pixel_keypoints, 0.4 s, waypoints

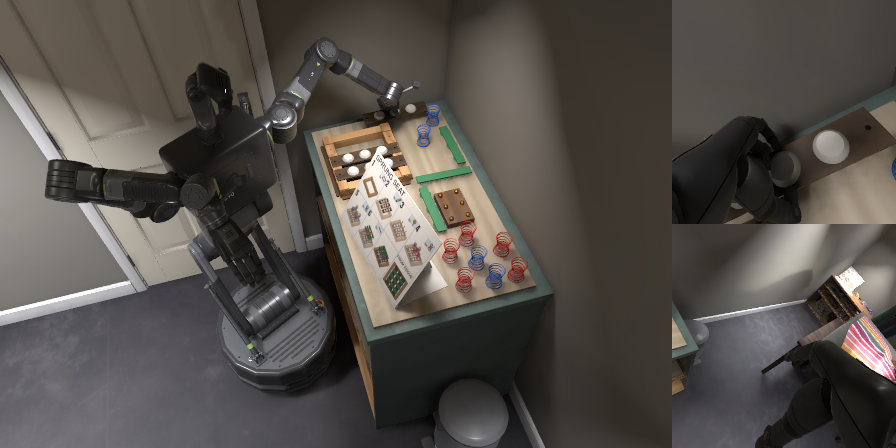R -219 95 1399, 8 61 79, 66 56 -50, 96, tips 15 -12 123, 21 106 124, 4 106 125, -13 107 122, -28 104 102. L 239 -448 2290, 26 57 78, 28 73 -63, 31, tips 15 -15 111, 16 -78 110, 6 -44 63, -10 -41 57, -22 -41 51. Base. Camera 1607, -8 -61 -79

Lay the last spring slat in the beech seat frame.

R400513500 L552298499560336501557327497t502481494i502517495m500500500r500500500l500499499
